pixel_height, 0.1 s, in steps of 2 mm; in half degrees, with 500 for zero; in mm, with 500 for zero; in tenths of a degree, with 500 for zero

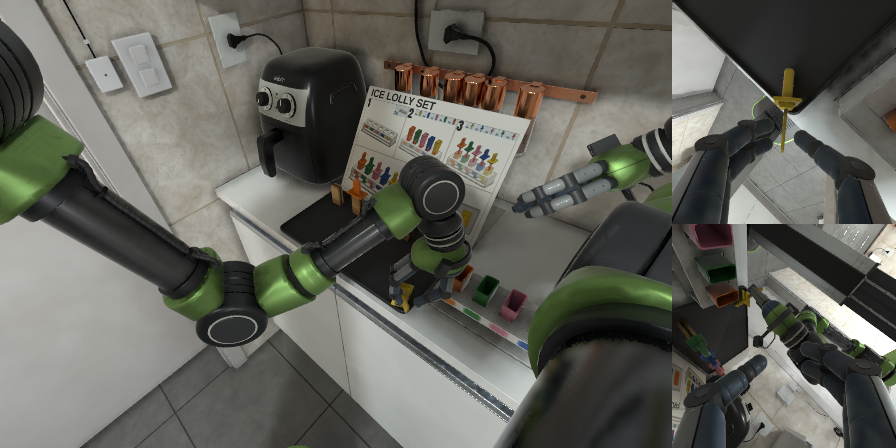R 259 318 374, -91 41 -6, -25 -66 -71, 36, tips 0 -27 146, 12 26 146, -12 26 147. L 91 502 351, -37 93 -4, 92 36 -16, 21, tips 0 19 145, 12 -19 146, -12 -19 146. Base. Camera 1489, -6 66 75, 100 9 0

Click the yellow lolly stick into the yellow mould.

R528204586500500500499t500500500i500500500m500500500 L406301486500500500492t500495500i500504500m500504500 B500500500
